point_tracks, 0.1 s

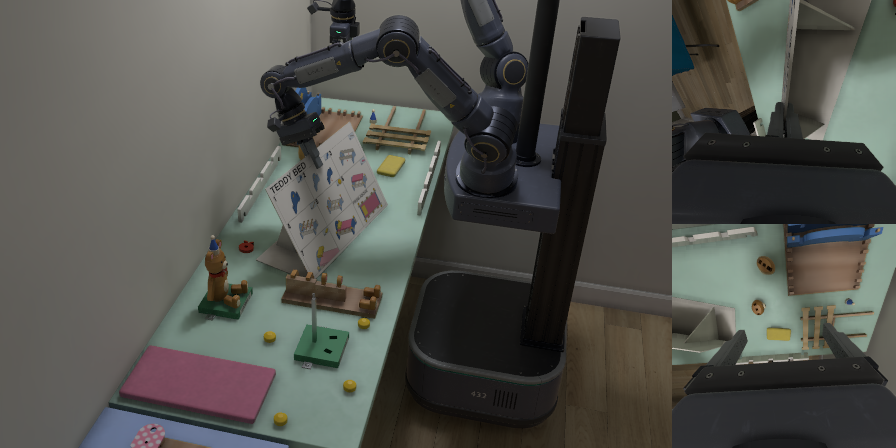R 19 -460 2228, 0 82 57, 25 -55 80, 110. L -49 -151 1967, 41 86 29, -75 14 64, 2. Base. Camera 1191, 0 -82 -57
0: (341.8, 19.0, 2.160)
1: (335.8, 69.3, 2.176)
2: (347.1, 51.6, 2.280)
10: (294.6, 119.0, 1.932)
11: (312.0, 163.2, 1.974)
12: (318.5, 161.5, 1.960)
base: (0.000, 0.000, 0.000)

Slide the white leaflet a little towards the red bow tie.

0: (341.7, 19.0, 2.160)
1: (335.8, 69.3, 2.176)
2: (347.1, 51.6, 2.280)
10: (295.1, 119.1, 1.932)
11: (306.6, 164.8, 1.986)
12: (324.4, 160.3, 1.948)
